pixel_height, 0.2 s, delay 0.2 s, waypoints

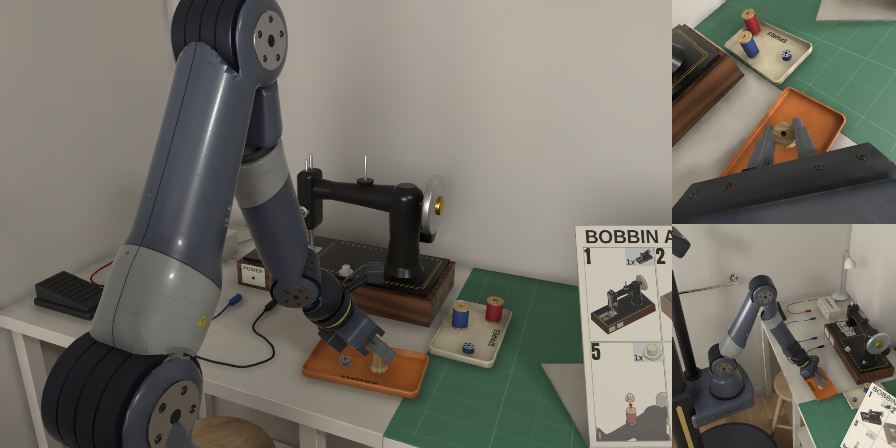R 72 520 785, 58 75 33, 50 0 -87, 27. Base. Camera 561, 0 36 93, 100 0 0

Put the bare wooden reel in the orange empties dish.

R380348041500499500519 B500501500
